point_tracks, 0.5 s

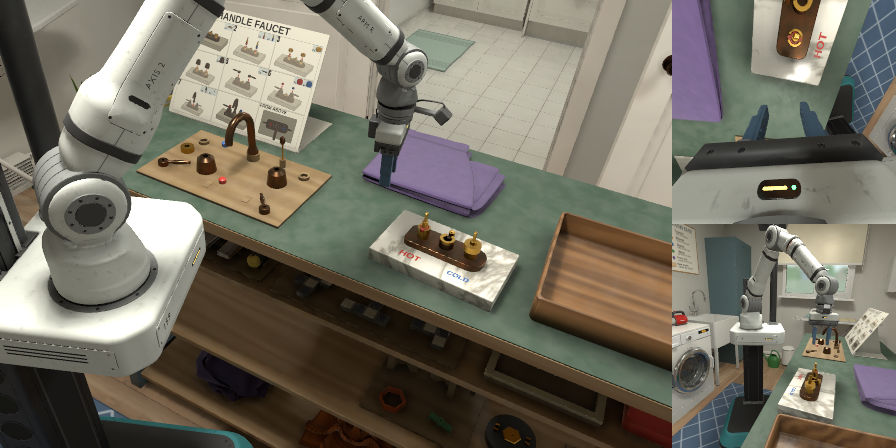R 102 -101 1105, -5 79 61, -28 58 -77, 45. Base. Camera 753, 6 -79 -61
0: (394.1, 116.5, 1.031)
1: (390.4, 163.6, 1.130)
2: (383.5, 180.3, 1.080)
base: (0.000, 0.000, 0.000)

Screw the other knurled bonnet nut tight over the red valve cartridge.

0: (337.7, 86.1, 1.064)
1: (333.2, 133.6, 1.163)
2: (336.0, 149.8, 1.113)
